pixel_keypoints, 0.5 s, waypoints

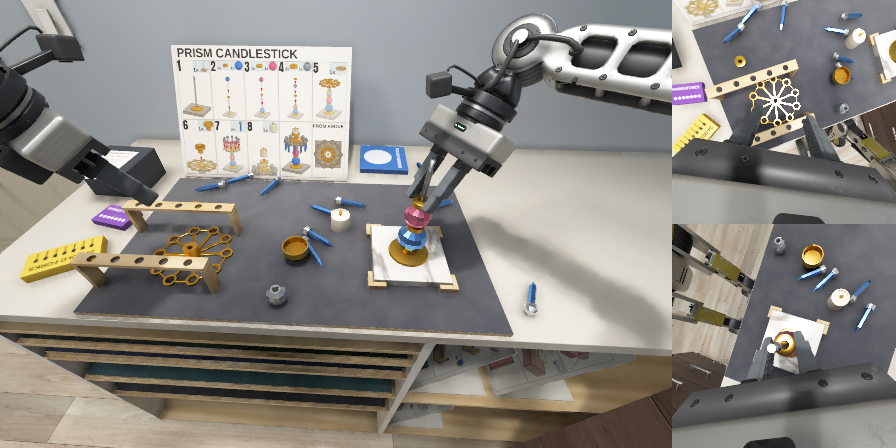R 131 -40 419, -45 78 44, -45 -62 65, 28. L -273 -50 369, 24 41 88, 82 39 -41, 58. Base. Head 3 44. Camera 411, 0 -72 -69

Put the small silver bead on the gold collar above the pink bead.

R637350506599479494572445516 L185344499 E500500
